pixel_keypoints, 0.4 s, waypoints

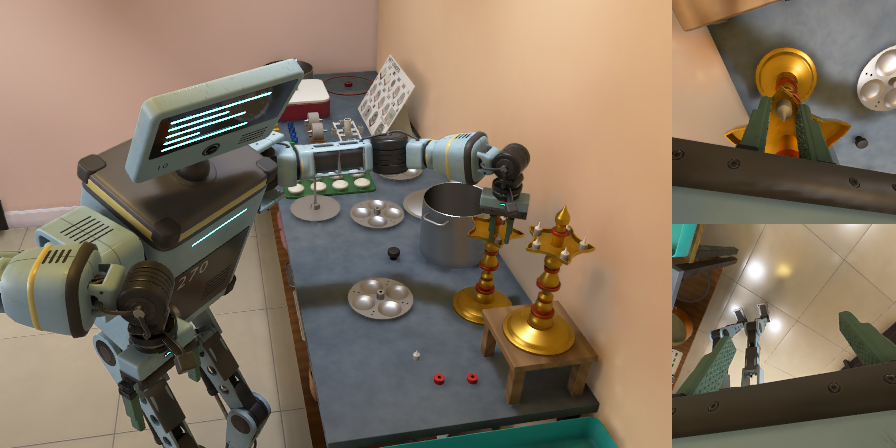R -266 272 1036, 0 84 54, -55 45 -70, 110. L 404 32 1627, 0 84 54, -95 -17 26, 27. Base. Camera 1169, 0 -84 -54

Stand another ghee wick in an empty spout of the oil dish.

R320671500 L668451497651511497670516497 B500500500
